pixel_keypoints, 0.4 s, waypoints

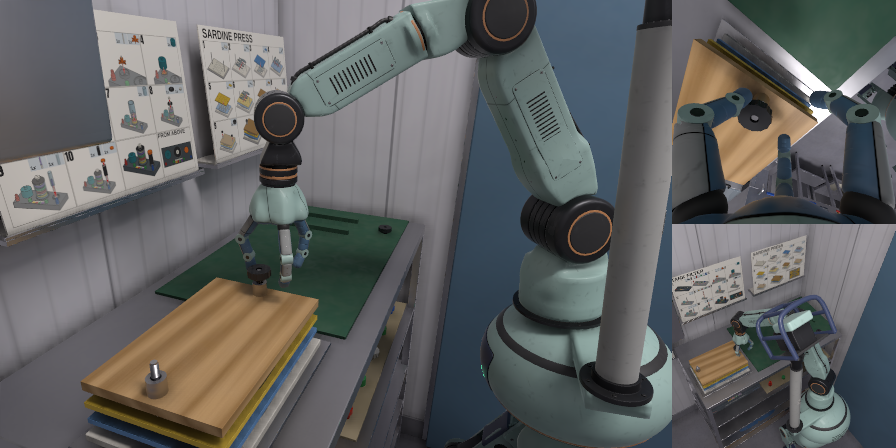R -97 74 724, -4 93 35, 98 11 -18, 71, tips 0 -49 147, 36 20 147, -36 21 147. Base. Camera 1381, 4 -93 -36

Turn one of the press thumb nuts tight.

R457467488432563489481573490t500508499i500500500m500500500 B500500500
